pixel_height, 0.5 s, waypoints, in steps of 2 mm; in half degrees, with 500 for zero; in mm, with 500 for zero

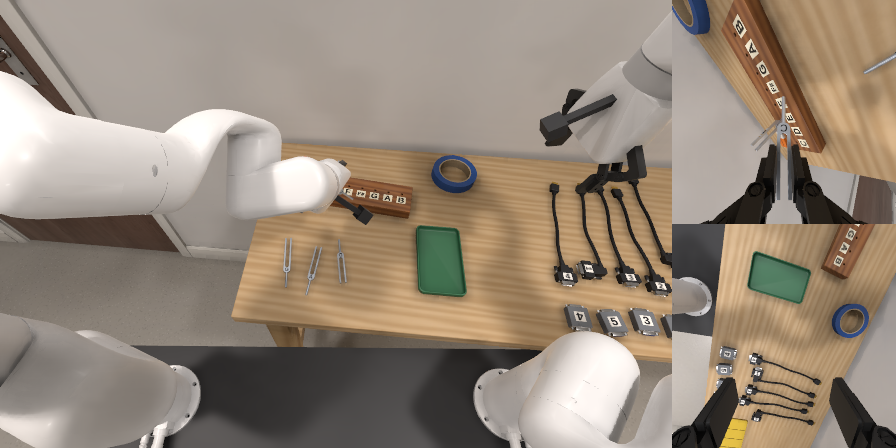R 376 399 389, -8 100 5, -18 -7 98, 89. L -12 561 477, 13 76 64, -59 57 -57, 14. Camera 1495, 0 83 56, 100 0 0

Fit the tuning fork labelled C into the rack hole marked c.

L315166472521549546486
